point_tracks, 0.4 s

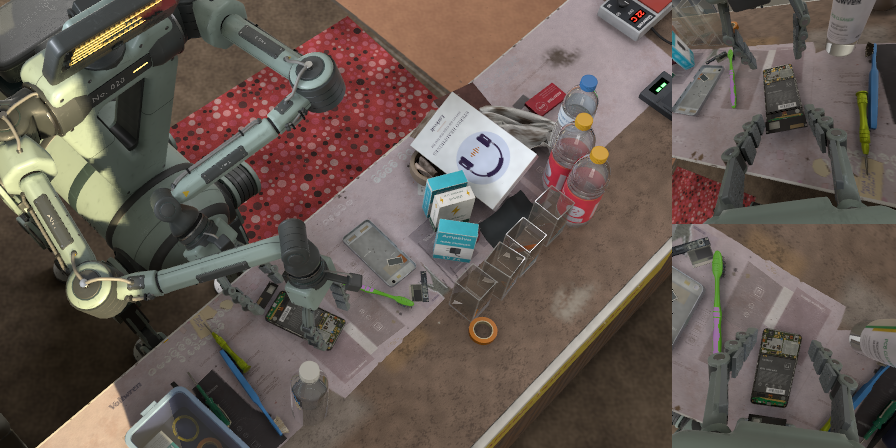R -9 177 1769, 24 60 76, -46 76 -46, 77. L -131 123 1799, 67 64 39, -46 76 -46, 61. Camera 1666, 2 -50 -86
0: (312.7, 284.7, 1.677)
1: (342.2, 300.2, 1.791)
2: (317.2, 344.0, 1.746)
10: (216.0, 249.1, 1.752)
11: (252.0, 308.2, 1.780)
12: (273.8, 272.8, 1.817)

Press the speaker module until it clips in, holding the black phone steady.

0: (312.8, 286.4, 1.684)
1: (342.2, 301.7, 1.797)
2: (317.3, 345.4, 1.753)
10: (219.8, 251.3, 1.752)
11: (255.9, 309.8, 1.782)
12: (276.8, 275.6, 1.818)
